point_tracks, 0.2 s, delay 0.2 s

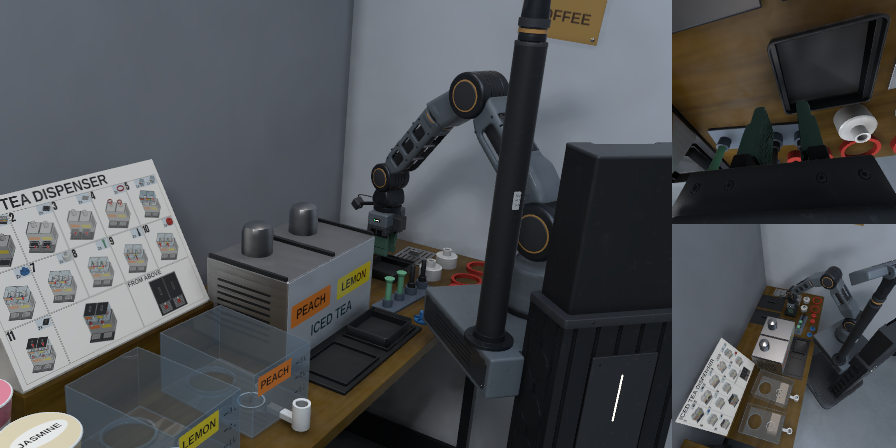R 121 61 1807, -6 94 33, 56 -24 79, 28. Base. Camera 733, 6 -94 -33
0: (387.0, 201.9, 1.768)
1: (378.3, 249.9, 1.788)
2: (387.9, 244.8, 1.826)
base: (0.000, 0.000, 0.000)

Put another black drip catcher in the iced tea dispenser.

0: (382.9, 211.1, 1.778)
1: (374.3, 258.7, 1.798)
2: (383.4, 253.3, 1.837)
